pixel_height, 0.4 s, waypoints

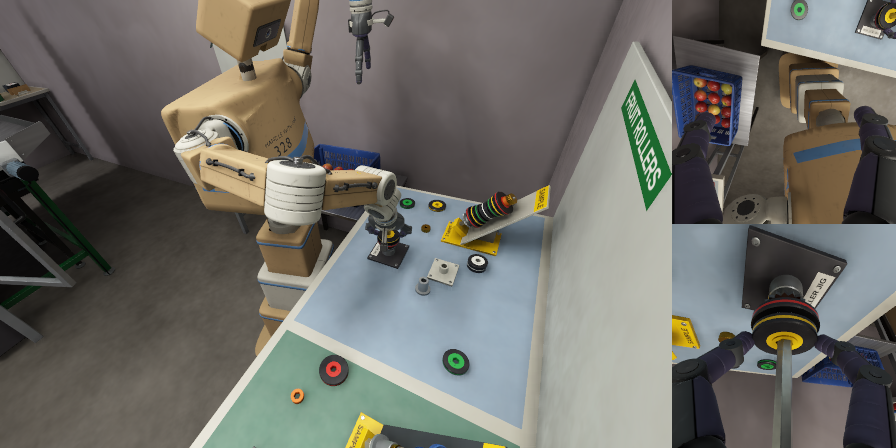R 87 619 665, 12 87 48, -97 0 24, 55, tips 0 -36 146, 0 36 147. L 55 256 992, 0 100 0, -25 0 -97, 126, tips 0 75 146, 0 -74 147. Base. Camera 704, -7 65 76, 99 11 0

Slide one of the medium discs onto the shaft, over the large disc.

R389230111500500500520t500486500i500513500 L363070448 B500501500
